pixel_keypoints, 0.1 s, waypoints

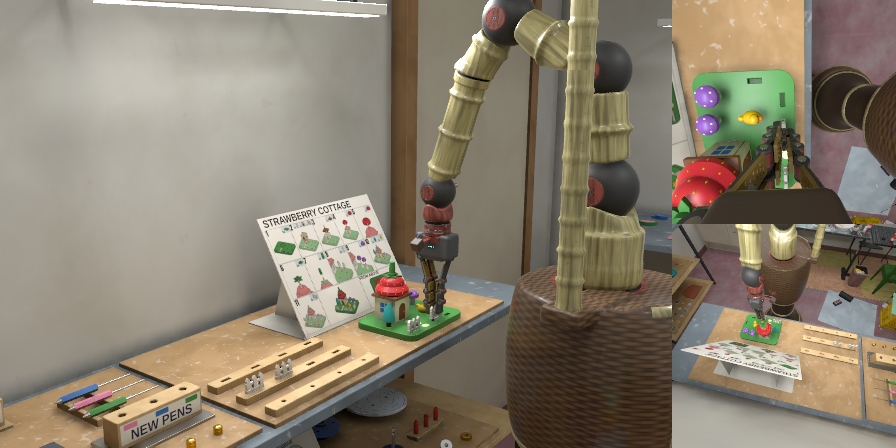R 239 194 1821, 1 98 22, 78 13 -62, 5. Base. Camera 645, -1 -98 -21

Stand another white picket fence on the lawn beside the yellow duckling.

R599551501595622499602624502 B500499500
